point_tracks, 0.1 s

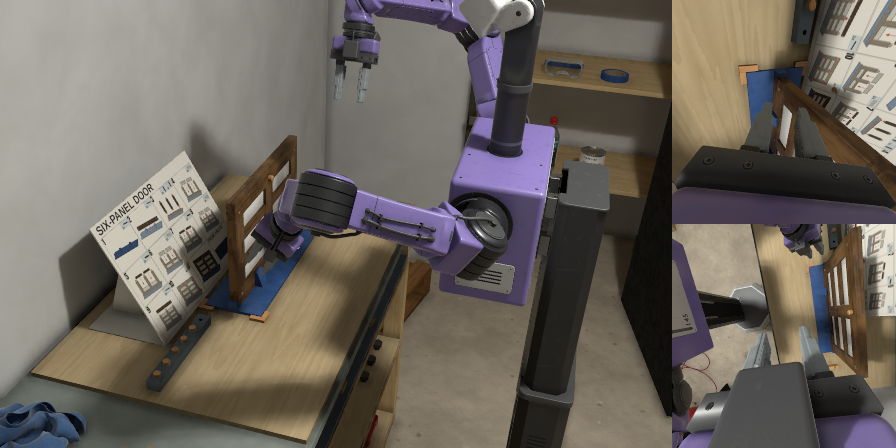R 29 -279 1669, -13 97 18, -96 -17 24, 40. L -167 82 1681, -46 57 69, -77 -63 1, 30. Base. Camera 1924, 3 -87 -49
0: (356.0, 38.4, 1.647)
1: (361.7, 96.5, 1.662)
2: (335.2, 92.8, 1.676)
10: (281.1, 229.9, 1.598)
11: (249.9, 253.4, 1.681)
12: (267.5, 267.9, 1.680)
base: (0.000, 0.000, 0.000)

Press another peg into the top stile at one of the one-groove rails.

0: (355.9, 38.4, 1.648)
1: (361.7, 96.5, 1.662)
2: (335.2, 92.8, 1.676)
10: (246.3, 240.1, 1.579)
11: (223.6, 273.3, 1.658)
12: (245.7, 280.7, 1.662)
